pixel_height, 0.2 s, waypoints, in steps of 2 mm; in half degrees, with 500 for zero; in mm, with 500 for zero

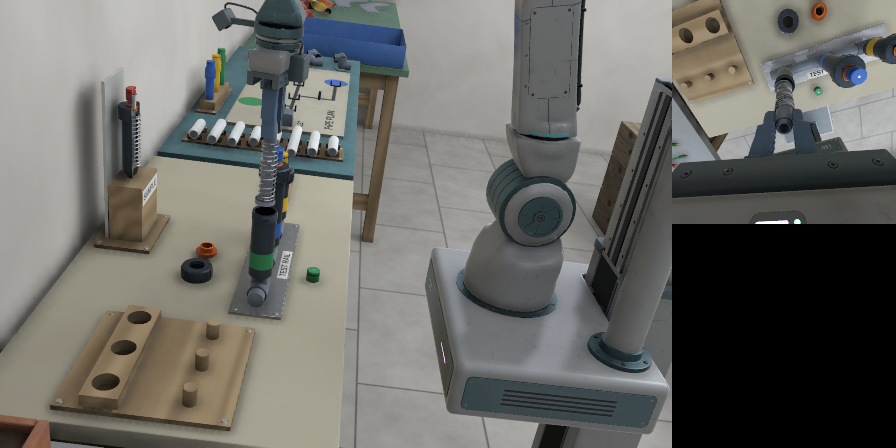R -55 348 1012, 0 100 -1, 25 1 97, 18. Camera 1469, 5 44 90, 99 -12 0

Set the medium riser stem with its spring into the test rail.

R270143546500500500495
